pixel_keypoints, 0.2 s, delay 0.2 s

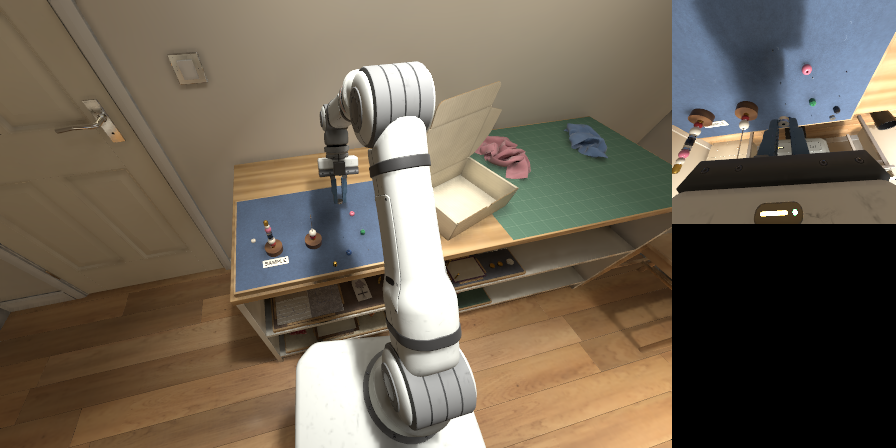R 12 -75 770, 7 93 35, 99 -10 9, 15. Camera 1456, 0 -64 -77

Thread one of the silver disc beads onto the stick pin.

R477398410477465414487463414
